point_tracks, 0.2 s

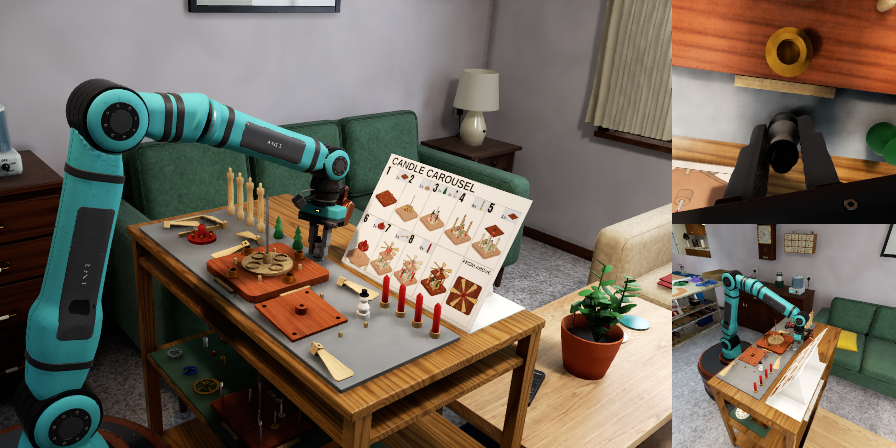R -44 66 1580, -11 96 25, -85 -22 48, 24. Base. Camera 675, 4 -93 -36
0: (322.5, 202.8, 1.550)
1: (324.7, 251.5, 1.570)
2: (310.0, 247.2, 1.591)
base: (0.000, 0.000, 0.000)

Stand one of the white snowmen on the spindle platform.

0: (322.4, 195.5, 1.543)
1: (323.0, 244.1, 1.564)
2: (311.2, 240.6, 1.581)
